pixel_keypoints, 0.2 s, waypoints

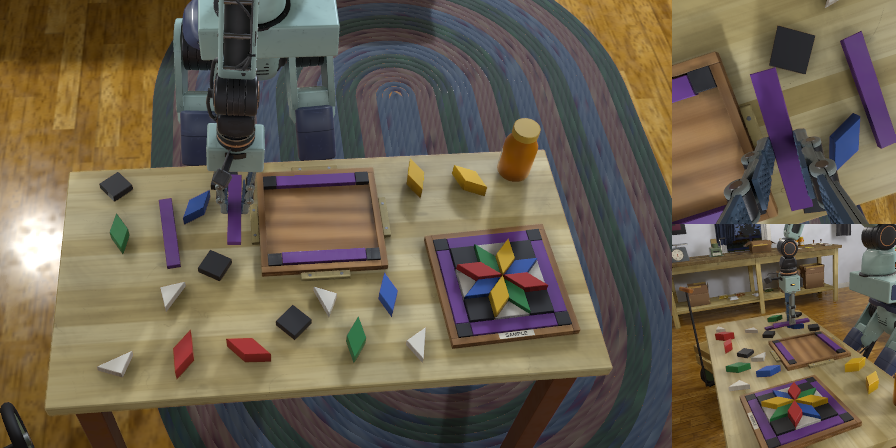R -185 -40 1562, -11 58 81, -99 -2 -12, 24. Base. Camera 1334, 4 -58 -81

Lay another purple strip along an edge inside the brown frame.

R425404508434467507413467507 B500500500
